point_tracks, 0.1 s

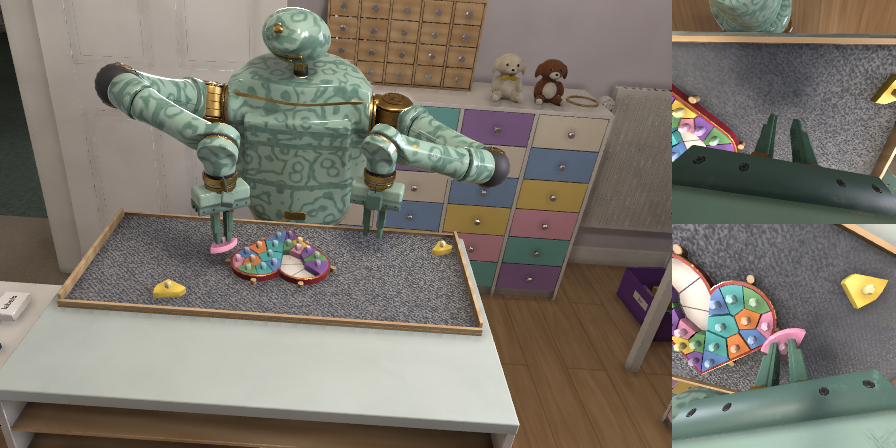R -243 26 1213, -7 86 51, -84 22 -49, 13. L 84 16 1292, -7 86 50, 97 18 -18, 20. Base. Camera 734, 6 -86 -51
0: (219.5, 185.2, 1.153)
1: (228.4, 233.5, 1.221)
2: (214.1, 237.1, 1.205)
10: (377.5, 182.7, 1.232)
11: (380.5, 231.6, 1.289)
12: (363.4, 228.4, 1.296)
base: (0.000, 0.000, 0.000)

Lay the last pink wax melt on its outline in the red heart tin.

0: (247.8, 189.8, 1.147)
1: (255.5, 239.1, 1.212)
2: (242.1, 240.8, 1.203)
10: (403.9, 181.9, 1.247)
11: (406.1, 230.0, 1.305)
12: (389.0, 227.1, 1.311)
